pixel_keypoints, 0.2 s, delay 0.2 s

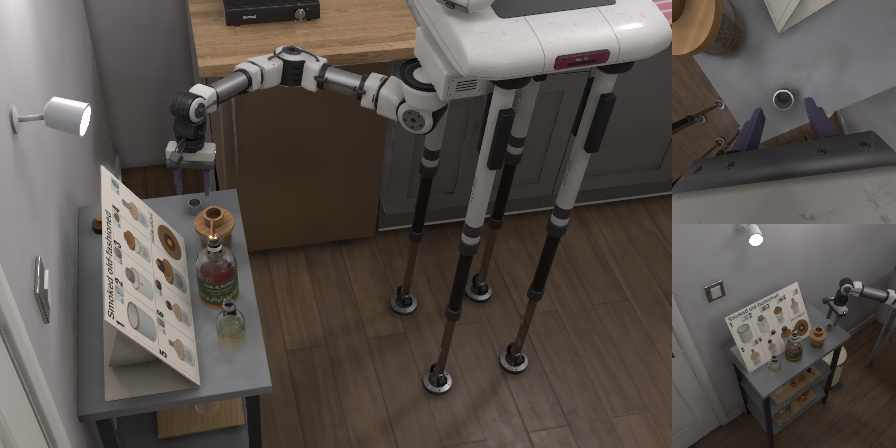R -347 -84 2025, -4 82 56, -100 -5 0, 56. Base. Camera 1488, 4 -69 -72

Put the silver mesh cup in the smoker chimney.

R356400509374464509343462509 B500500500
